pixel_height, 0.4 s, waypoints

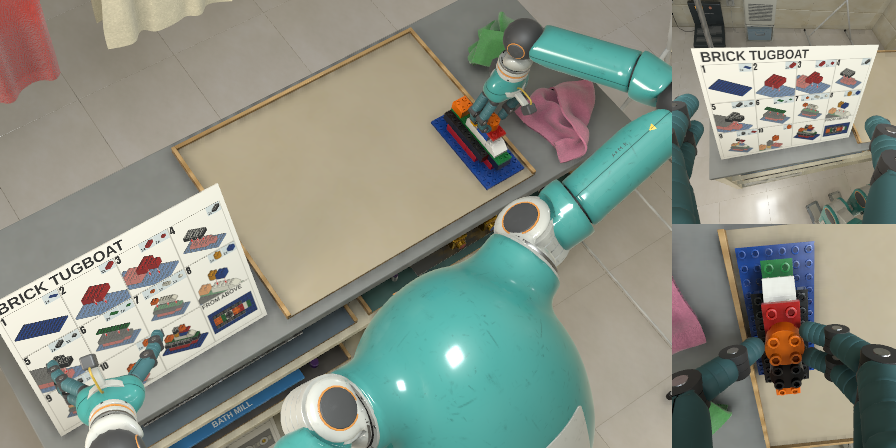R 387 1593 1121, -4 100 -2, -85 -5 -53, 28, tips 0 -24 145, 12 20 147, -12 22 146. L -254 1341 517, -22 58 78, 93 -11 35, 126, tips 0 75 145, 12 -74 147, -12 -74 147. Base. Camera 1720, 4 87 48, 100 -5 0

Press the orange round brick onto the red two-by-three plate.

R495114137500500500522t500487501i500516500m500515501 L106356379 B500500500
